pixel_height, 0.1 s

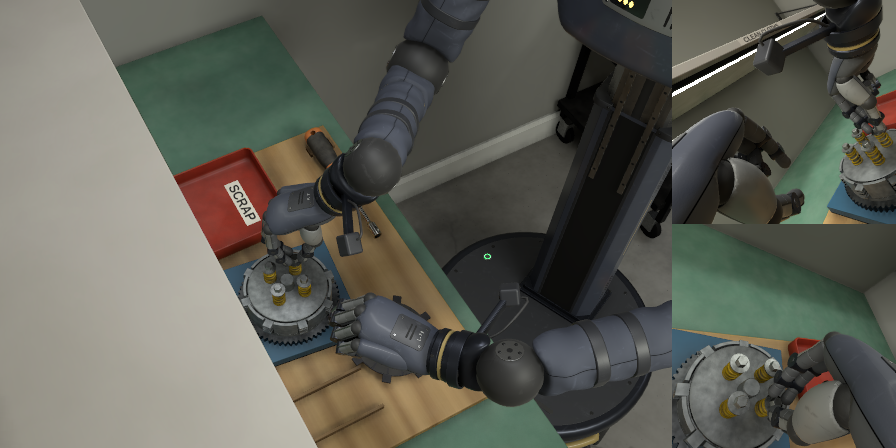R -61 1003 641, 0 100 0, -99 0 10, 5, tips 14 36 124, 23 56 125, 6 56 126, -10 41 59, -22 41 53. L 13 936 486, -56 79 26, 71 62 -33, 13, tips 15 -27 124, 15 -66 125, 7 -43 74, -10 -40 66, -21 -39 60. Base. Camera 1117, 0 82 57, 100 0 0

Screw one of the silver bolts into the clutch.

R293255114500500500504t501498500i500503500m500503500r500500501l500500501 L346329181500500500501t500500500i500500500m500500500r500500500l500500500 B500500500
